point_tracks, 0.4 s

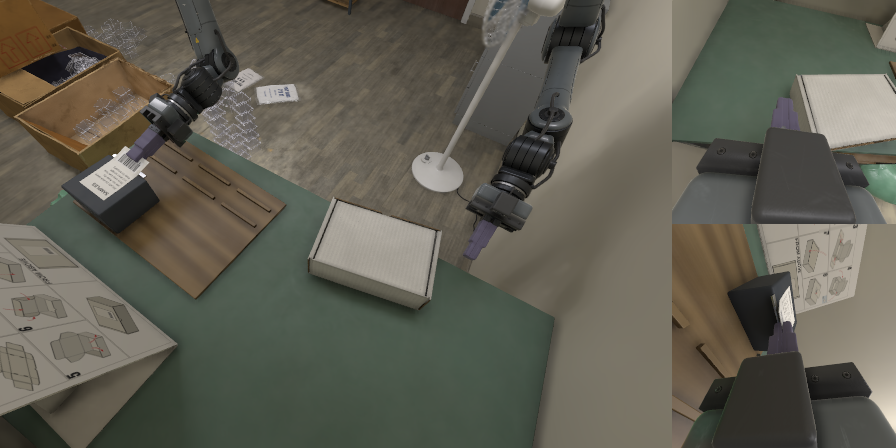R -423 -145 661, -56 79 -23, -7 -32 -94, 0. L 254 53 583, -51 86 -2, -84 -50 22, 0. Base. Camera 1457, 8 -52 -85
0: (174.6, 114.7, 0.689)
1: (139.2, 157.4, 0.670)
2: (132.8, 152.4, 0.651)
10: (502.9, 196.6, 0.585)
11: (465.7, 248.8, 0.585)
12: (475.7, 254.3, 0.581)
base: (0.000, 0.000, 0.000)

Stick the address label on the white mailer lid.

0: (177.3, 87.6, 0.649)
1: (141.4, 133.3, 0.631)
2: (134.8, 127.3, 0.612)
10: (501.4, 196.2, 0.579)
11: (462.4, 248.3, 0.583)
12: (472.4, 254.0, 0.578)
